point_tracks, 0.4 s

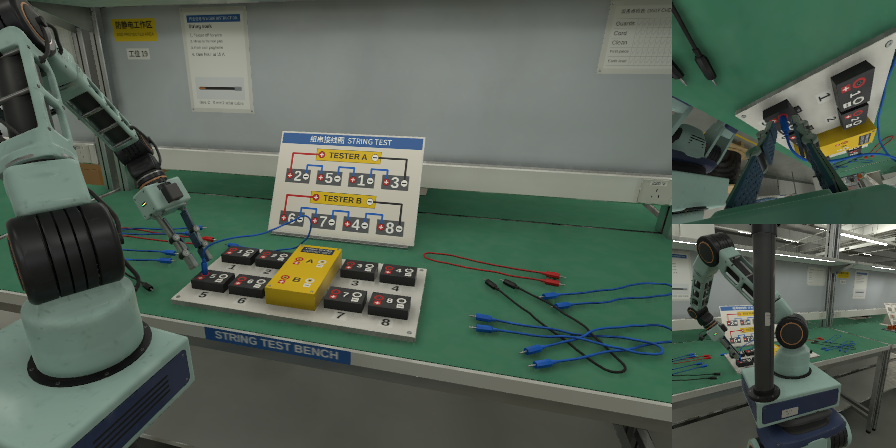R -314 73 985, 50 86 4, 51 -33 80, 28. Base. Camera 1357, -1 -93 -37
0: (168.7, 209.5, 0.981)
1: (187.8, 259.6, 0.966)
2: (204.0, 251.3, 1.004)
base: (0.000, 0.000, 0.000)

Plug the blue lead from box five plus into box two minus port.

0: (173.7, 163.7, 0.947)
1: (186.1, 218.8, 0.953)
2: (201.7, 211.8, 0.993)
